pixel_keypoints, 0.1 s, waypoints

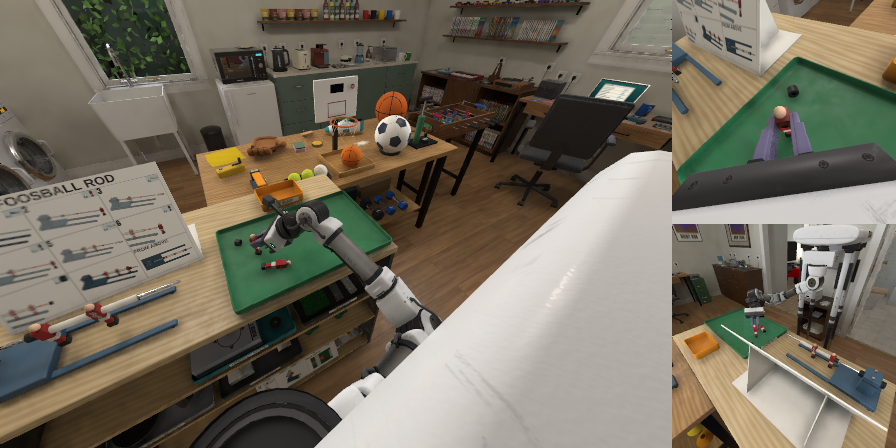R -233 51 663, -79 32 52, 20 -67 72, 17. Base. Camera 556, 0 -73 -68

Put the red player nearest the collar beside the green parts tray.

R448506500416536486426514513 B500500500
